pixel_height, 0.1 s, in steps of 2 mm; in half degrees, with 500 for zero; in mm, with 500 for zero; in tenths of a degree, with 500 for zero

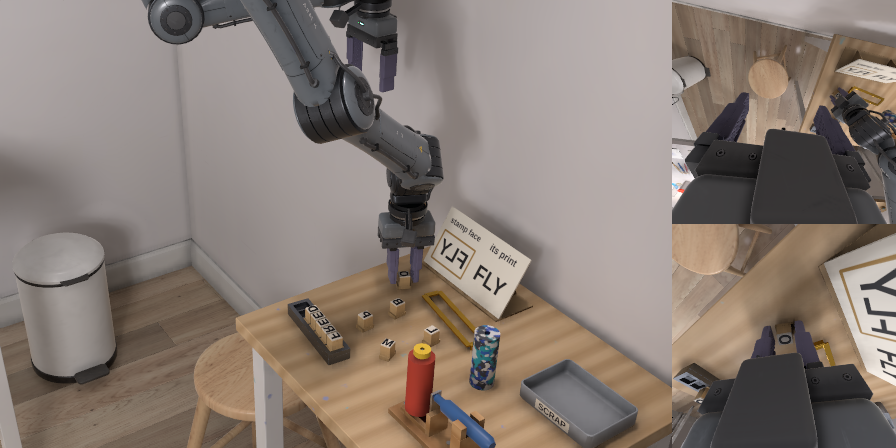R 137 963 1435, 0 100 0, 99 0 15, 31. L 74 668 1672, 0 100 0, 55 0 -83, 94. Base. Camera 1789, 1 51 86, 100 -1 0

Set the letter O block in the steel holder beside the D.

R403273413500500500483 L370075561 B500500500
